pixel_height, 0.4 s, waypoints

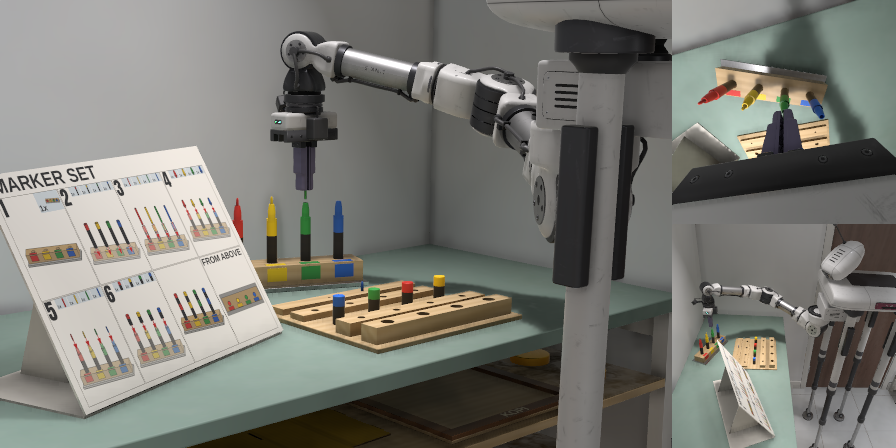R -53 252 1884, 0 100 -2, 76 1 65, 3. Base. Camera 429, 0 17 99, 100 -1 0

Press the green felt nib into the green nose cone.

R303186171500500500497 B500500500
